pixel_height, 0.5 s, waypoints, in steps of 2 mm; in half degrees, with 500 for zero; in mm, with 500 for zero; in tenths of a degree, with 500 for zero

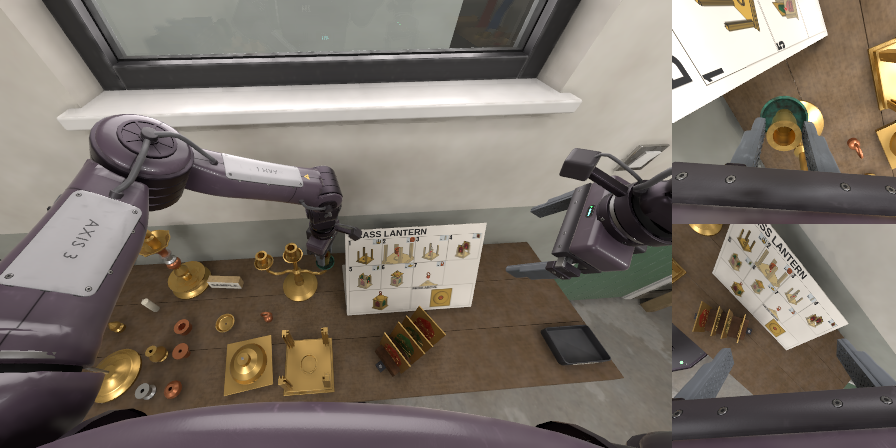R 314 315 231, -10 90 42, 55 -30 78, 110. L -34 612 391, 0 100 1, -41 0 -91, 39. Base. Camera 1608, 0 77 64, 100 0 0

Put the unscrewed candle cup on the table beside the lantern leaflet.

R529239646500500500500 L324255498500511500461
